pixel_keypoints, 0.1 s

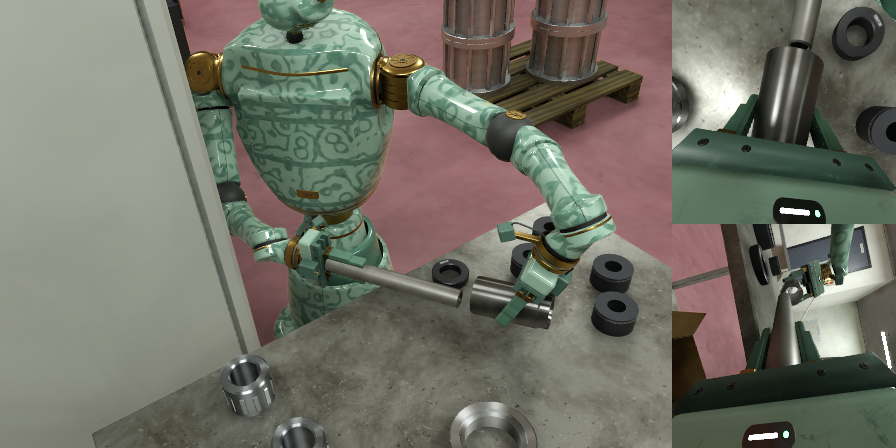R 47 90 1164, 88 22 -42, -10 -78 -62, 32. L 299 139 1027, -33 69 65, 47 -47 74, 67. Camera 838, -10 -78 -62

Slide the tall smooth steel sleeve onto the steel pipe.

R470544501523570491522559508 L710556508673601505662639512
